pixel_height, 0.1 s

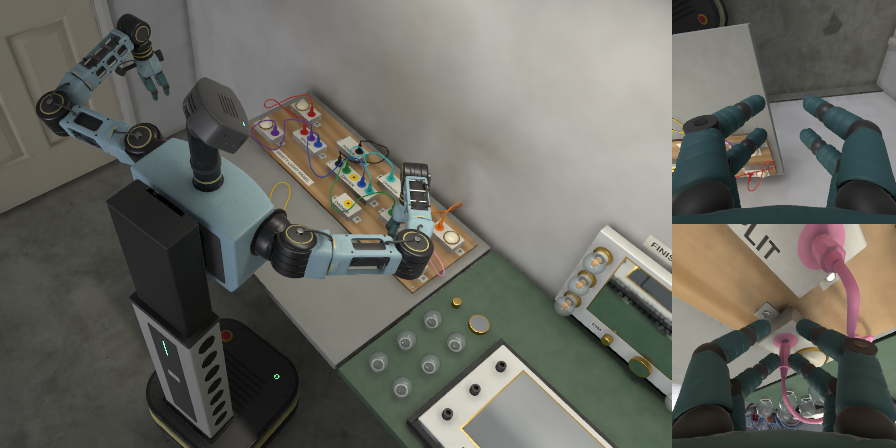R 296 1437 1066, -1 95 -32, 100 -1 -5, 22, tips 19 -19 131, 19 19 131, -19 11 129, -19 -11 129. L -447 1272 1476, 12 99 8, -54 0 84, 33, tips 19 25 131, 19 -25 131, -19 -25 131, -19 24 131. Base. Camera 1500, 6 79 61, 100 -7 0

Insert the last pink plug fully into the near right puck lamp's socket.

R402243057500500500501t500500500i500500500m500483492r500517492 L156088229i500500500r500500500 B500500500
